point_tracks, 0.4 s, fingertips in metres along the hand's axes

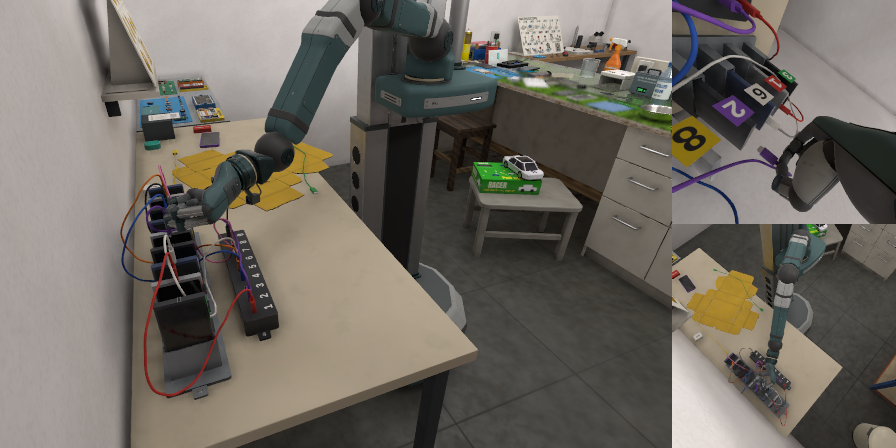R -287 -13 686, -96 24 -12, 24 54 -81, 0, tips 17 39 108, 19 53 109, 7 45 63. Base. Camera 556, 0 -86 -51
0: (233.2, 197.9, 0.701)
1: (161.5, 211.9, 0.694)
2: (160.4, 218.3, 0.678)
3 thumb: (0.017, 0.039, 0.108)
4 index: (0.019, 0.053, 0.109)
5 middle: (0.007, 0.045, 0.063)
base: (0.000, 0.000, 0.000)

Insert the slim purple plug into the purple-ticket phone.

0: (232.6, 199.7, 0.701)
1: (160.8, 213.9, 0.694)
2: (159.7, 220.3, 0.678)
3 thumb: (0.021, 0.059, 0.093)
4 index: (0.024, 0.032, 0.093)
5 middle: (0.007, 0.046, 0.061)
